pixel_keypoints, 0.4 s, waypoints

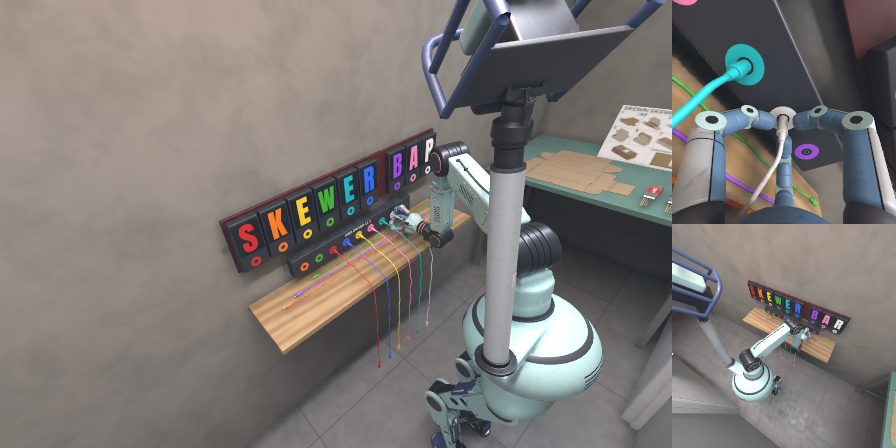R 266 -40 1424, -61 -36 71, 62 -78 13, 22, tips 0 -19 133, 16 10 132, -17 10 133. Base. Camera 1661, -10 -82 -56

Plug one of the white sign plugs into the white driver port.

R586501472561490474566482473t500500500i500500500m500500500 B500500500
